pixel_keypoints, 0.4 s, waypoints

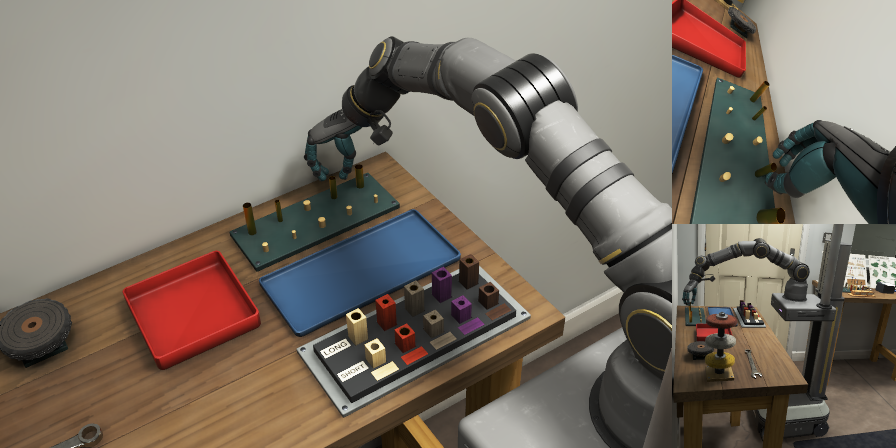R -5 -80 1280, 9 74 66, -97 -10 23, 18, tips 13 23 104, 20 54 106, 6 54 106. Base. Camera 1673, -8 -74 -67

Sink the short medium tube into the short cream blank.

R488334506504431507488429504t500507500i500491500m500491500 B500500500
